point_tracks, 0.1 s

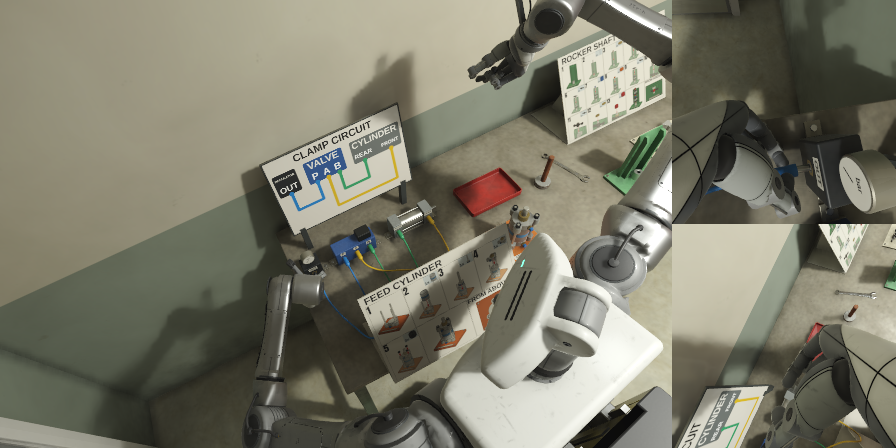R 322 -339 952, -70 34 63, 66 -3 75, 12, tips 16 30 122, 18 71 123, 7 47 80, -11 43 71. L -53 175 1283, 41 -31 86, 48 -73 -49, 0, tips 18 -40 121, 19 -62 123, 7 -48 68, -11 -47 60. Base. Camera 1990, -17 -55 -82
0: (524.3, 46.3, 0.877)
1: (470.3, 75.9, 0.940)
2: (475.9, 79.2, 0.964)
3: (0.016, 0.030, 0.122)
4: (0.018, 0.071, 0.123)
5: (0.007, 0.047, 0.080)
6: (-0.011, 0.043, 0.071)
10: (299.9, 296.6, 1.179)
11: (319.7, 276.7, 1.278)
12: (316.8, 281.0, 1.287)
13: (0.018, -0.040, 0.121)
14: (0.019, -0.062, 0.123)
15: (0.007, -0.048, 0.068)
16: (-0.011, -0.047, 0.060)
base: (0.000, 0.000, 0.000)

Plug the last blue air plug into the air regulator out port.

0: (523.9, 46.3, 0.878)
1: (469.9, 75.9, 0.941)
2: (475.6, 79.2, 0.965)
3: (0.016, 0.030, 0.121)
4: (0.018, 0.070, 0.123)
5: (0.007, 0.047, 0.079)
10: (299.9, 296.0, 1.184)
11: (319.6, 276.3, 1.282)
12: (316.7, 280.5, 1.292)
13: (0.020, -0.061, 0.112)
14: (0.023, -0.042, 0.112)
16: (-0.011, -0.046, 0.060)
